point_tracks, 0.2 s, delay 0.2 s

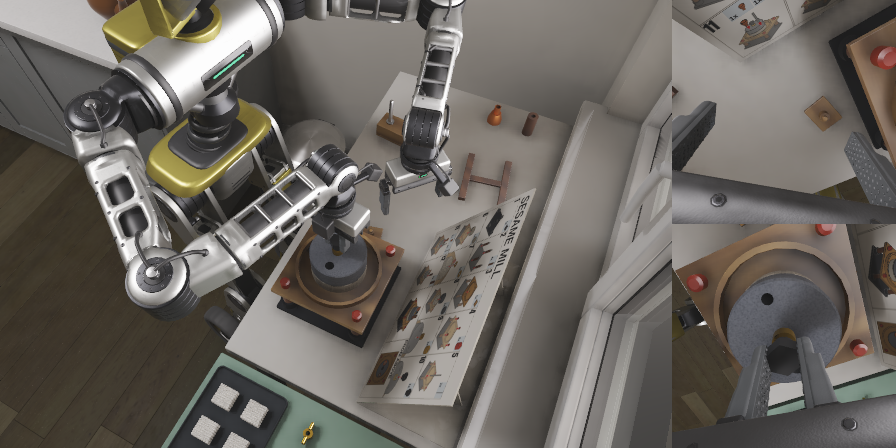R 2 31 961, 4 53 84, 81 48 -34, 23. L 155 -51 1068, 4 53 84, -94 31 -16, 110. Base. Camera 1033, -3 -53 -85
0: (333.8, 202.5, 0.860)
1: (326.7, 234.0, 0.969)
2: (345.8, 245.6, 0.954)
10: (417.1, 160.4, 0.966)
11: (381.9, 207.8, 1.057)
12: (440.5, 188.3, 1.078)
base: (0.000, 0.000, 0.000)

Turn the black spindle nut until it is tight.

0: (333.8, 202.6, 0.860)
1: (323.5, 232.0, 0.971)
2: (349.2, 247.7, 0.952)
10: (417.5, 160.6, 0.966)
11: (382.3, 207.9, 1.057)
12: (440.8, 188.4, 1.078)
